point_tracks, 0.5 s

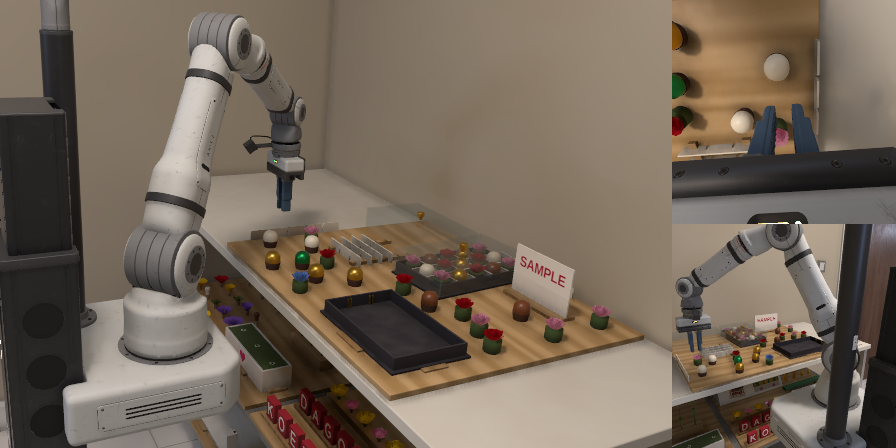R -124 -46 1758, -6 95 31, -47 -30 83, 16. Base. Camera 1404, 6 -95 -31
0: (284.6, 154.1, 1.721)
1: (285.8, 205.8, 1.744)
2: (279.7, 201.5, 1.773)
base: (0.000, 0.000, 0.000)

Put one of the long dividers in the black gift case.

0: (275.1, 163.9, 1.771)
1: (276.1, 213.9, 1.794)
2: (270.3, 209.6, 1.824)
